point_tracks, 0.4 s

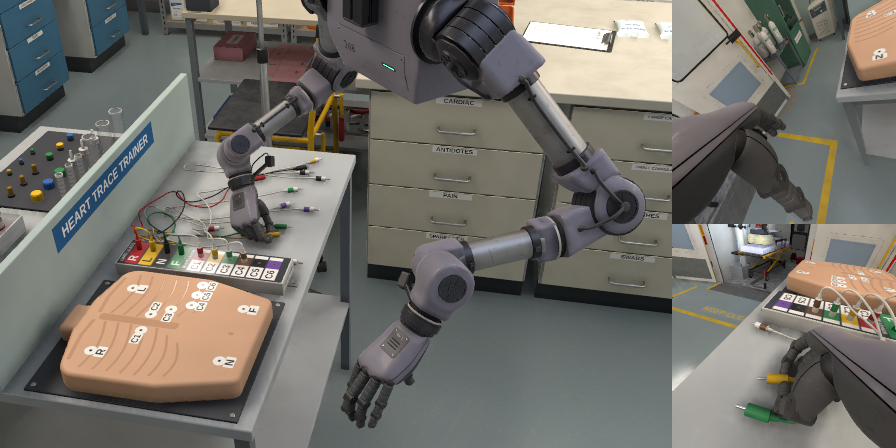R -157 35 1819, 49 72 49, -18 64 -75, 0, tips 15 35 108, 22 55 109, 5 44 64, -12 41 57, -28 39 52. L 70 273 1213, 1 83 56, 83 -31 45, 96, tips 15 12 123, 26 -105 124, 5 -106 125, -16 -106 122, -40 -102 103. Base. Camera 1044, -1 -83 -56
0: (242.5, 200.8, 1.760)
1: (270.9, 234.7, 1.827)
2: (268.9, 240.2, 1.812)
3: (0.015, 0.035, 0.108)
4: (0.022, 0.055, 0.109)
5: (0.005, 0.044, 0.064)
6: (-0.012, 0.041, 0.057)
7: (-0.028, 0.039, 0.052)
10: (381.0, 337.2, 1.146)
11: (407.6, 378.3, 1.239)
12: (349.1, 408.2, 1.186)
13: (0.015, 0.012, 0.123)
14: (0.026, -0.105, 0.124)
15: (0.005, -0.106, 0.125)
16: (-0.016, -0.106, 0.122)
17: (-0.040, -0.102, 0.103)
base: (0.000, 0.000, 0.000)

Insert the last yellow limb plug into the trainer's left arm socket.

0: (234.1, 184.0, 1.711)
1: (258.8, 222.0, 1.780)
2: (256.6, 227.2, 1.765)
3: (0.016, 0.041, 0.106)
4: (0.022, 0.050, 0.107)
5: (0.005, 0.045, 0.062)
6: (-0.012, 0.042, 0.056)
7: (-0.028, 0.040, 0.051)
10: (380.9, 337.0, 1.146)
11: (407.5, 378.2, 1.239)
12: (349.0, 408.1, 1.186)
